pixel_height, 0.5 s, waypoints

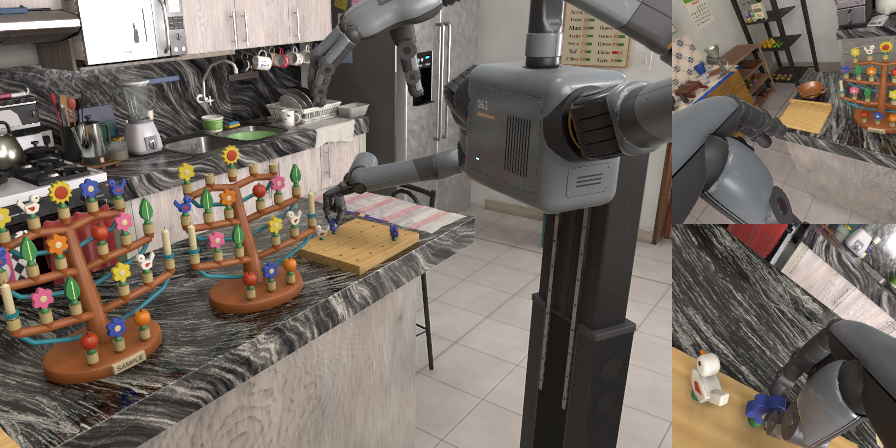R -27 665 1852, -6 100 3, -70 -7 71, 4, tips 17 31 124, 25 59 126, 6 44 75, -13 40 66. L 35 102 755, -10 94 33, 99 7 11, 96, tips 17 13 122, 29 -106 123, 6 -107 125, -18 -107 121. Base. Camera 743, -1 35 94, 100 3 0

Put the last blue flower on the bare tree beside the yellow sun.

R333221068500500500496t500507498i499491497m500500497r500500497 L367085641 B500500500
